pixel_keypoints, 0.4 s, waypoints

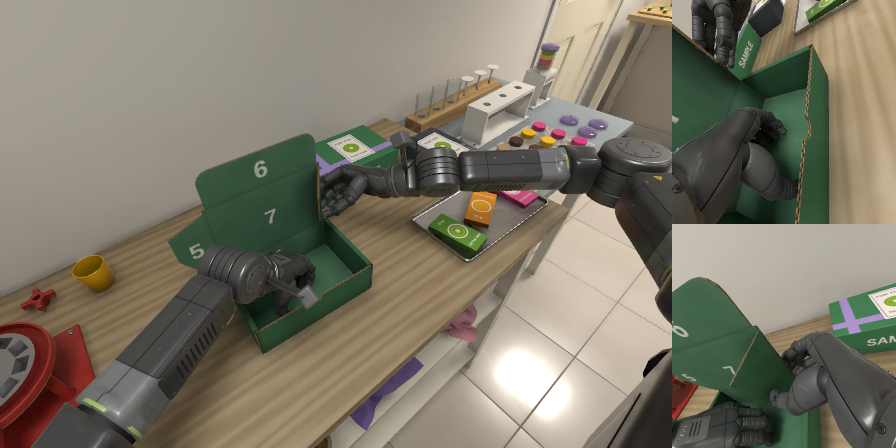R -27 -37 681, -77 63 7, -44 -61 66, 33, tips 14 23 124, 21 72 126, 4 72 126, -12 72 122, -27 75 109. L -75 139 675, 4 71 70, -41 65 -64, 69, tips 15 -4 124, 21 -88 125, 4 -86 124, -13 -88 122, -27 -90 109. Base. Camera 585, -4 -71 -70

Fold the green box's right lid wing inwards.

R518412503478483501466464494t502501500i500490500m500500500r500499500l500492500 L453556517450641514471592509t500498500i501501500m500498500r500500500l500499499 B500500500
